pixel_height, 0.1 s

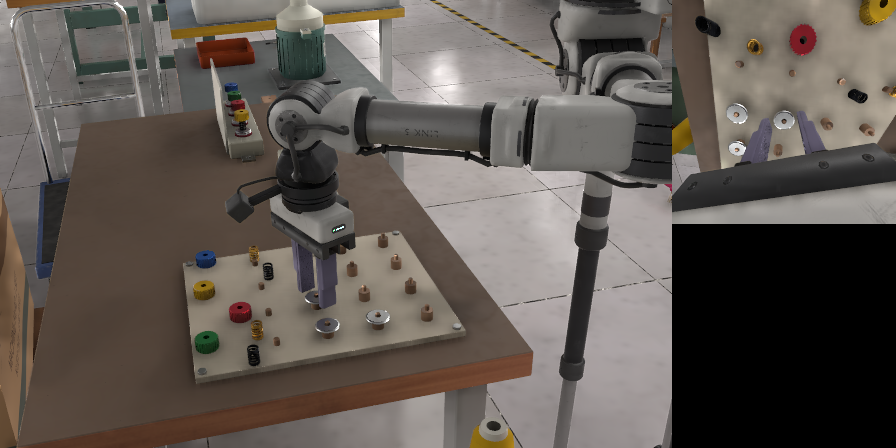R -46 501 798, 1 100 1, -58 0 81, 36. Base. Camera 527, -2 46 89, 100 4 0

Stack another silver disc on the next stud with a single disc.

R315290024500500500500
